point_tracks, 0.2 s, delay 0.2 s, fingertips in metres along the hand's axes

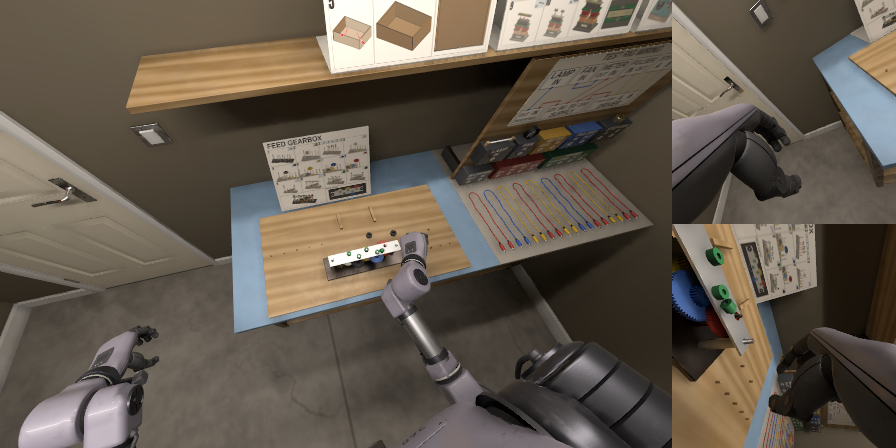R 277 76 758, 64 8 77, -26 -92 31, 18, tips 15 23 124, 22 69 126, 5 44 74, -11 40 67, -27 38 60. L -477 322 582, 0 47 88, 49 77 -41, 44, tips 15 -18 124, 23 -76 126, 5 -76 125, -13 -76 122, -34 -77 109. Base. Head -29 62. Camera 871, 0 -47 -88
0: (402.5, 245.3, 0.666)
1: (419.0, 250.7, 0.752)
2: (414.8, 240.1, 0.764)
3 thumb: (0.015, 0.023, 0.124)
4 index: (0.022, 0.069, 0.126)
5 middle: (0.005, 0.044, 0.074)
6 ring: (-0.011, 0.040, 0.067)
7 little: (-0.027, 0.038, 0.060)
10: (110.6, 347.9, 0.476)
11: (153.2, 359.5, 0.569)
12: (149.4, 335.0, 0.595)
13 thumb: (0.015, -0.018, 0.124)
14 index: (0.023, -0.076, 0.126)
15 middle: (0.005, -0.076, 0.125)
16 ring: (-0.013, -0.076, 0.122)
17 little: (-0.034, -0.077, 0.109)
base: (0.000, 0.000, 0.000)
head: (-0.512, 1.081)

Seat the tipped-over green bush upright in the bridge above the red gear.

0: (402.6, 245.6, 0.666)
1: (419.1, 251.0, 0.752)
2: (415.0, 240.4, 0.763)
4 index: (0.023, 0.069, 0.126)
5 middle: (0.005, 0.043, 0.074)
6 ring: (-0.011, 0.040, 0.066)
7 little: (-0.027, 0.038, 0.059)
10: (110.6, 348.2, 0.476)
11: (153.3, 359.8, 0.568)
12: (149.5, 335.3, 0.595)
13 thumb: (0.014, -0.017, 0.124)
14 index: (0.024, -0.076, 0.126)
16 ring: (-0.014, -0.076, 0.122)
17 little: (-0.035, -0.077, 0.109)
base: (-0.022, 0.001, 0.152)
head: (-0.510, 1.079)
